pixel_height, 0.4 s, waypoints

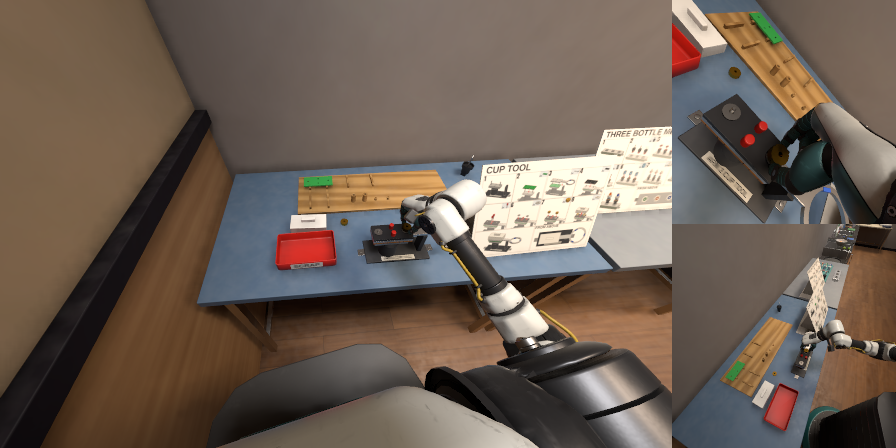R 212 536 439, 2 100 0, -35 0 94, 11, tips 16 29 124, 15 64 125, 6 45 63, -10 41 56, -22 41 51. Base. Head -15 50. Camera 663, 0 77 64, 100 0 0

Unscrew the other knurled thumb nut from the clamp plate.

R406225127498410501489t501523492i504476491m500500500r499501499l500500499 B500500500
